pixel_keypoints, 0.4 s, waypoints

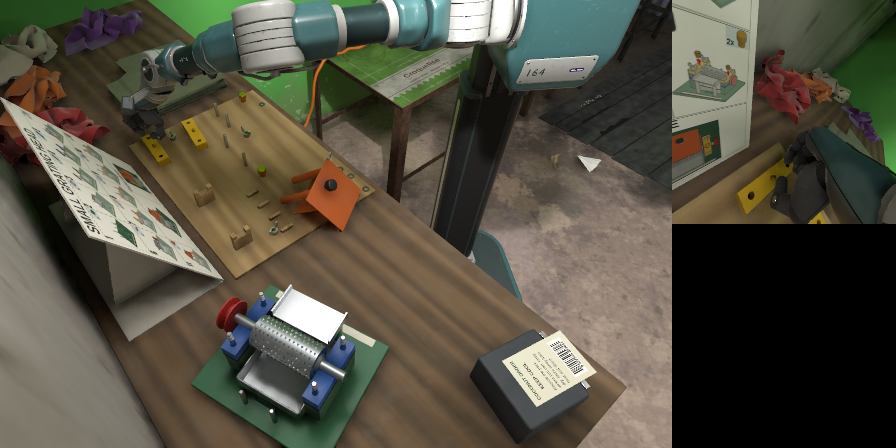R -433 -202 1091, 3 65 76, -91 -30 28, 9, tips 17 30 107, 18 64 108, 6 43 74, -10 40 66, -21 39 60. Base. Camera 1556, -2 -64 -77

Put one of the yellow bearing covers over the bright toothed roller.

R303322525325389522313382524t500500500i500500500m500501500r500500499l500500500 B500500500
